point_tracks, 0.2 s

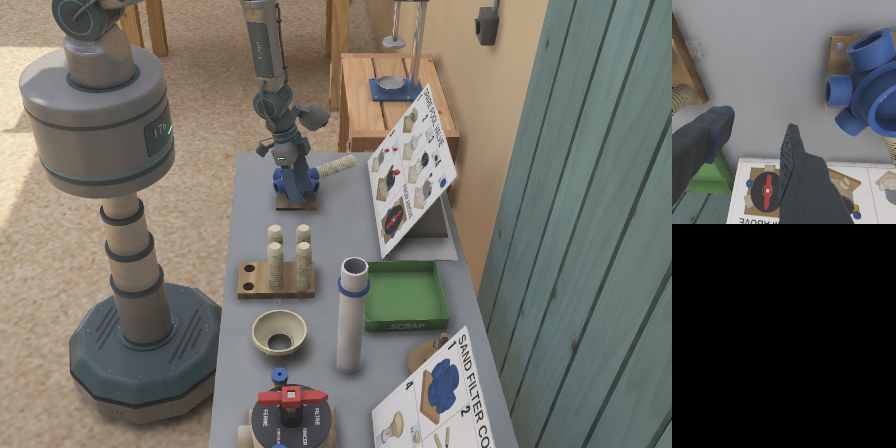R -77 -92 1738, 28 79 54, 29 -61 74, 51. Base. Camera 1192, 3 -76 -65
0: (289.5, 145.9, 1.673)
1: (299.8, 194.6, 1.711)
2: (309.0, 178.5, 1.764)
base: (0.000, 0.000, 0.000)

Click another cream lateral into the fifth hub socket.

0: (277.0, 152.6, 1.669)
1: (289.7, 201.5, 1.698)
2: (301.9, 187.3, 1.746)
